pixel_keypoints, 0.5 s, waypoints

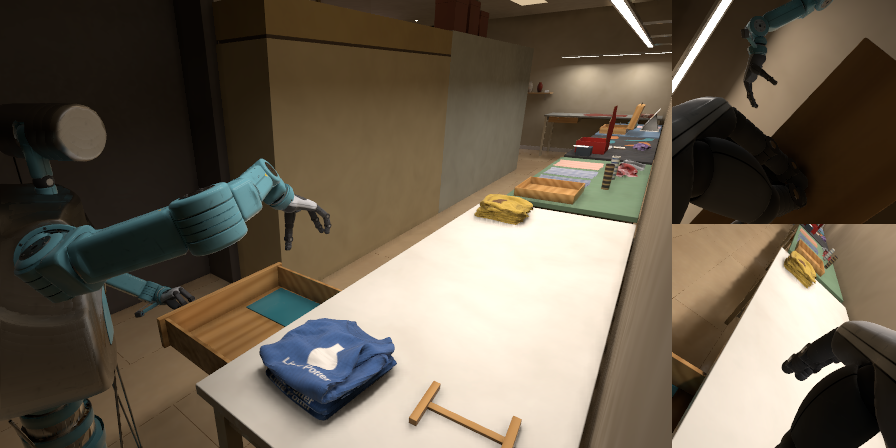R -77 33 1004, 12 90 43, 74 -36 56, 96, tips 15 -12 123, 21 101 126, 4 106 125. L -471 290 1262, 77 60 -23, -42 74 52, 0, tips 15 -42 124, 22 -51 126, 4 -50 124. Base. Camera 1413, -1 -94 -34

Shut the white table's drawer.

R462454500t501500501i500505499m500499500 L338601482t501498499i499502499m500501500 B500500500
